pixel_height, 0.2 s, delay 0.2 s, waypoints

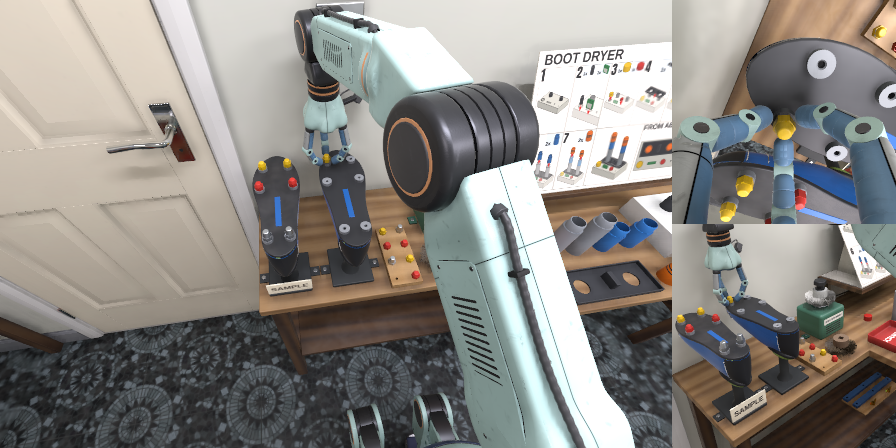R -22 445 546, 1 100 0, 14 0 -99, 23, tips 0 -19 147, 17 9 147, -17 10 147. Base. Head -9 52. Camera 647, 0 79 62, 100 0 0

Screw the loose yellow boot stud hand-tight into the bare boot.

R326155202500501500477t500507500i494497500m506497500 B500500500
